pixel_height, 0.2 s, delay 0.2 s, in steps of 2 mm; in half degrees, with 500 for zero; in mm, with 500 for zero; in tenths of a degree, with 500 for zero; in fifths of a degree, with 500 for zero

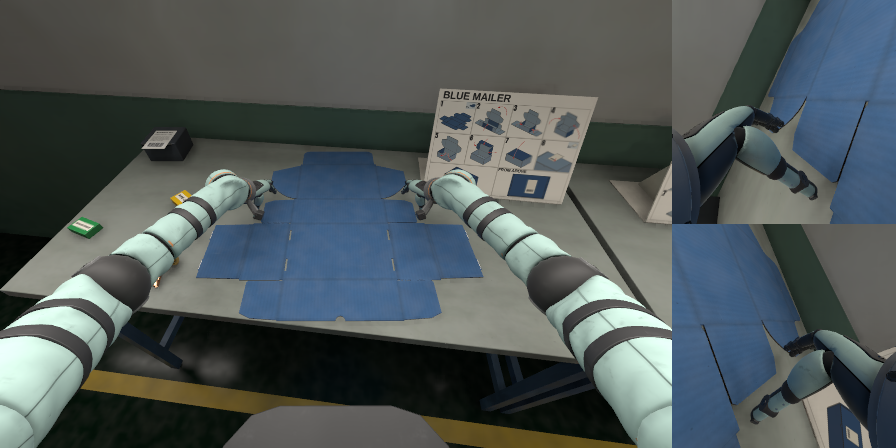R 230 566 585, 10 97 22, -42 -16 89, 81, tips 13 -10 103, 18 89 104, 3 90 105. L -212 566 585, -11 97 22, -42 16 -90, 81, tips 13 10 103, 18 -89 104, 3 -90 105. Base. Head 0 45. Camera 1444, 0 75 66, 100 0 0

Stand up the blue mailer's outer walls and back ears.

R412204434t500500500i500500500 L264204435t500500500 B500500500
